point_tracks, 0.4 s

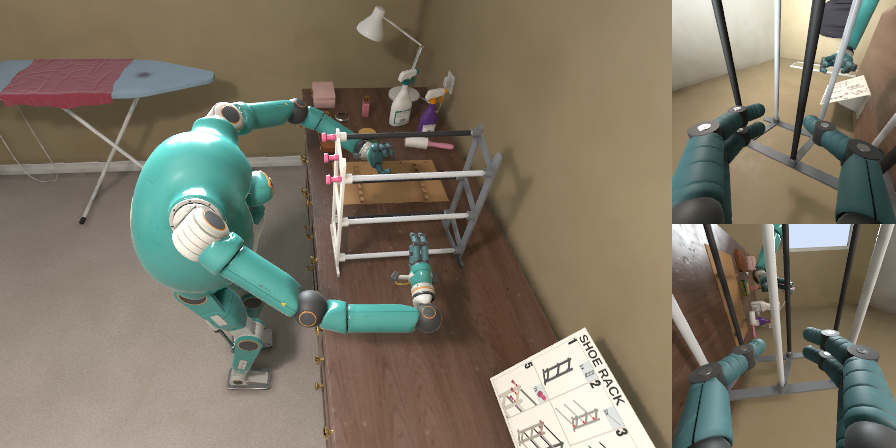R 227 56 1175, -2 -78 63, 5 -63 -78, 42, tips 0 -30 146, 12 29 147, -12 29 147. L 178 -211 1393, 30 35 -89, 1 93 37, 42, tips 0 30 145, 12 -29 146, -12 -29 147. Base. Camera 1105, 4 -69 -72
0: (419.7, 278.2, 1.100)
1: (411.5, 248.5, 1.199)
2: (415.8, 235.9, 1.151)
3: (0.000, -0.030, 0.146)
4: (0.012, 0.029, 0.147)
5: (-0.012, 0.029, 0.147)
10: (373.5, 154.4, 1.500)
11: (386.6, 170.1, 1.405)
12: (387.2, 152.3, 1.382)
13: (0.000, 0.030, 0.145)
14: (0.012, -0.029, 0.146)
15: (-0.012, -0.029, 0.147)
base: (0.000, 0.000, 0.000)

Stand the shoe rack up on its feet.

0: (421.3, 282.7, 1.086)
1: (412.8, 252.4, 1.186)
2: (417.2, 239.7, 1.138)
3: (0.000, -0.029, 0.146)
4: (0.012, 0.030, 0.147)
10: (371.9, 151.6, 1.510)
11: (384.7, 167.0, 1.414)
12: (385.3, 149.2, 1.392)
13: (0.000, 0.031, 0.145)
15: (-0.012, -0.029, 0.146)
